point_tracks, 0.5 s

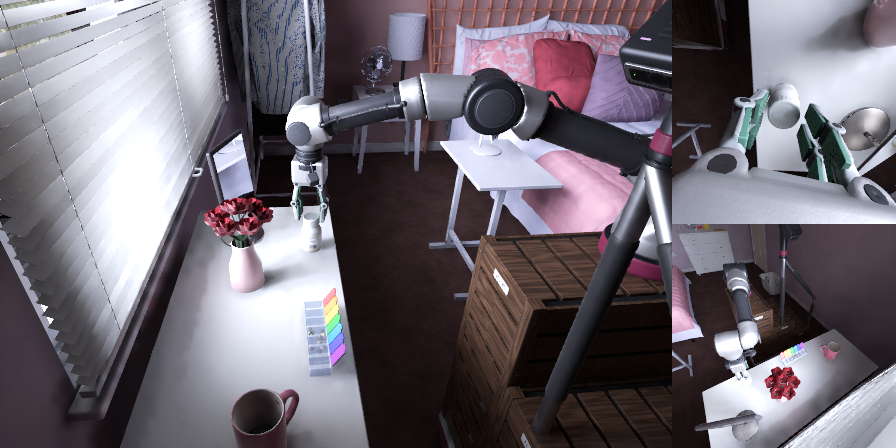R -64 -33 1085, -1 84 53, -99 -8 11, 50. Camera 667, 1 -85 -53
0: (308.8, 167.3, 1.021)
1: (323.6, 211.2, 1.081)
2: (296.6, 209.1, 1.089)

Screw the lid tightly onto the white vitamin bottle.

0: (309.0, 164.9, 1.018)
1: (323.8, 209.0, 1.078)
2: (296.8, 207.0, 1.086)
